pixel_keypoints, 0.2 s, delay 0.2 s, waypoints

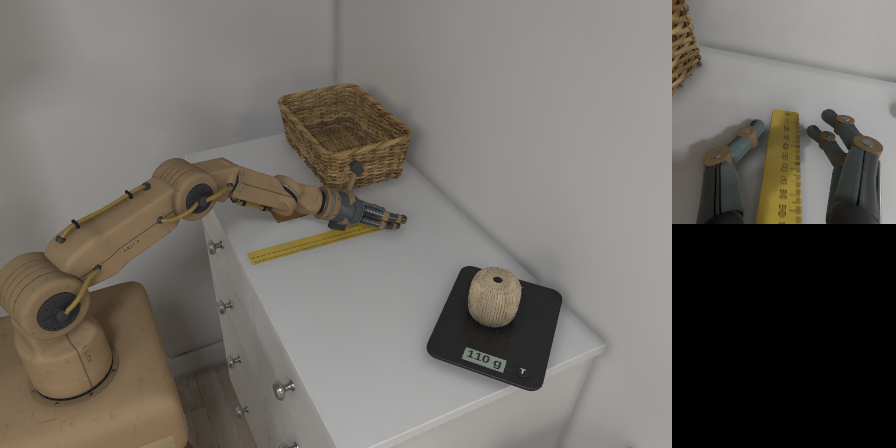R 98 -18 1135, 84 14 53, 46 35 -82, 50, tips 0 -28 124, 10 44 123, -10 30 125. Camera 691, 0 -80 -61

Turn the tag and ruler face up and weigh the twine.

R497469500538474507562497494t500486497i500504500m500505499
